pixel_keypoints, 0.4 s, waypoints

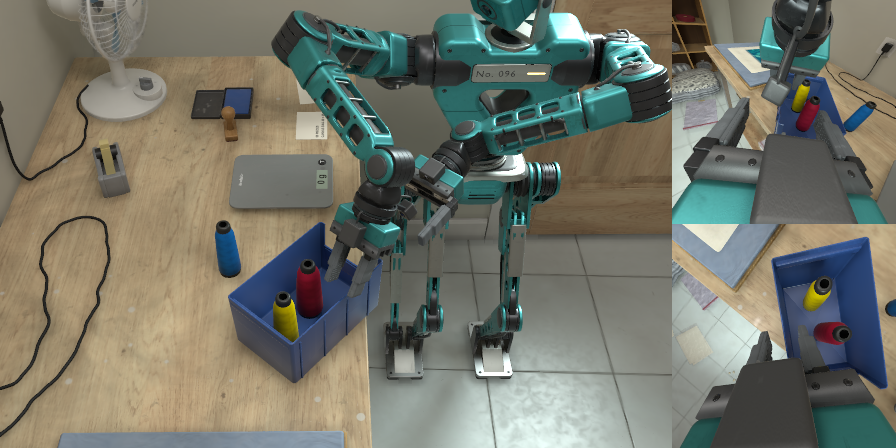R 14 94 1180, -33 87 37, -75 -48 46, 39. L 109 -5 1230, -64 69 -33, -75 -48 46, 94. Camera 1075, 0 -69 -72

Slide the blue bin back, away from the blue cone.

R532520531518624532496601528 L603424500537471500589519500
